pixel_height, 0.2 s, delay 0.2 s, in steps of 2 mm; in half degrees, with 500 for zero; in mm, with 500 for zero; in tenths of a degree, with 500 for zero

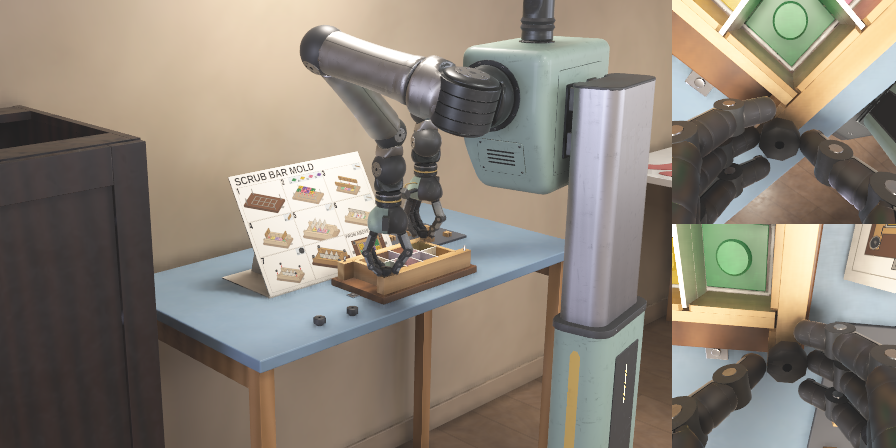R 224 716 2363, 0 100 2, -79 -1 62, 27, tips 0 -21 145, 23 16 146, 0 23 147, -23 16 146. L 114 716 2075, -1 100 -1, 99 1 -17, 26, tips 0 19 145, 23 -14 145, 0 -24 148, -23 -16 145. Base. Camera 1638, 0 28 96, 100 1 0

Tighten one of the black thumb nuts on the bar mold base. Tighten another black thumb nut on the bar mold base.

R423229461501394500510t500494500i500508501m500504499r500508501 L386266461500397501509t500507500i500490501m500498499r500492501 B500500500
